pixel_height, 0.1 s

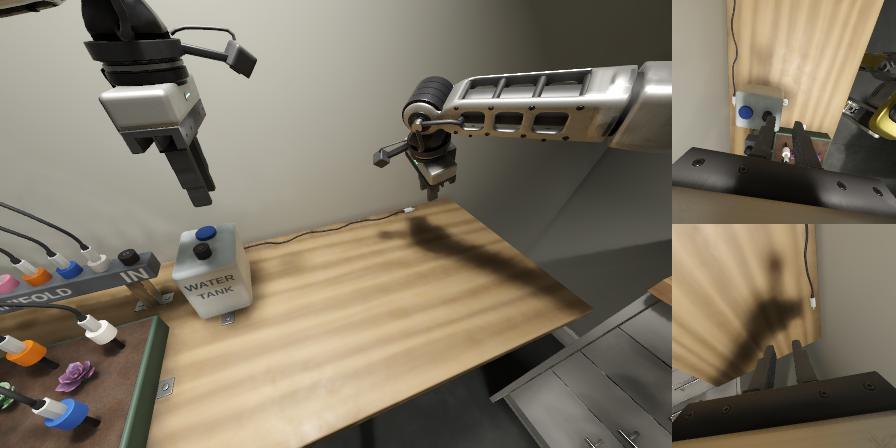R 206 274 443, 33 89 32, -26 -24 93, 24. L -172 158 257, 1 100 1, 26 0 -97, 24. Base. Head 0 40. Camera 440, 0 64 77, 100 0 0

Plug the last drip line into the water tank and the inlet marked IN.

R422189140507488490500 L202188282500500500501 B500500500 E500500
